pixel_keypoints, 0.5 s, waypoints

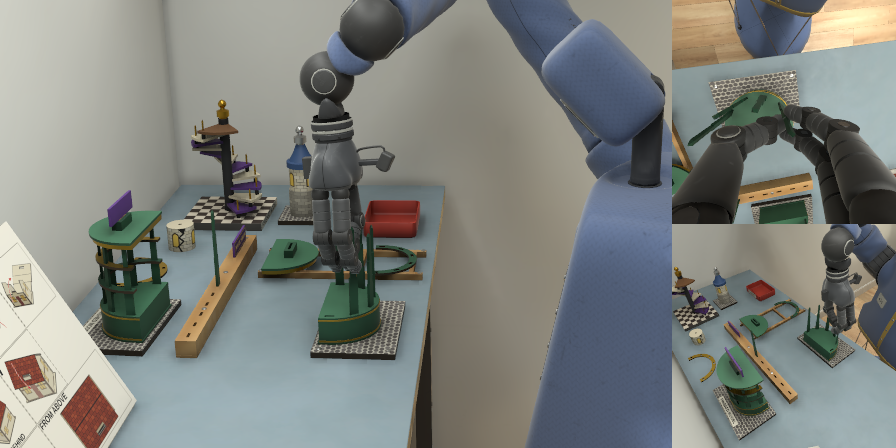R 15 50 1637, 11 97 22, -33 25 -91, 0, tips 0 -6 175, 15 9 177, -15 4 176. Base. Camera 1543, -4 -94 -34

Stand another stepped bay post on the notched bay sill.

R501451505511567504507573504t500515492i500486494m500490495 B500500500
